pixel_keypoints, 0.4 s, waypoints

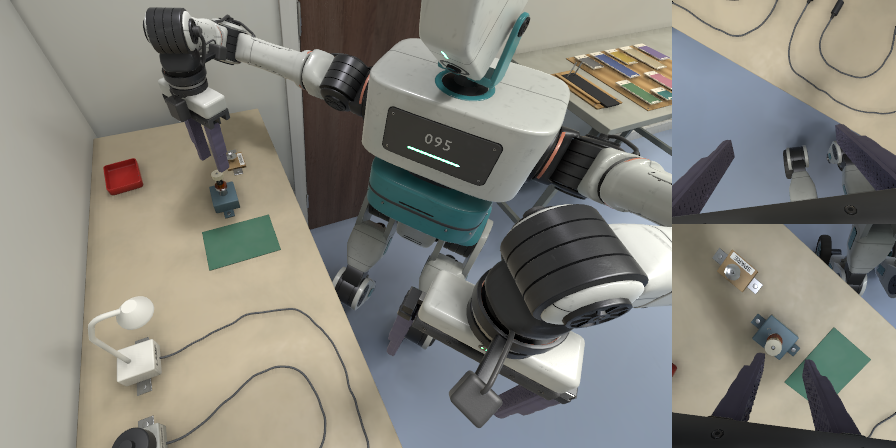R -263 -139 729, -3 61 79, 80 49 -35, 48. L 136 184 419, -4 61 79, -86 -42 29, 128. Base. Camera 654, 4 -61 -79

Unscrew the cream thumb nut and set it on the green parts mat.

R366355576371410565390430567 B500500500
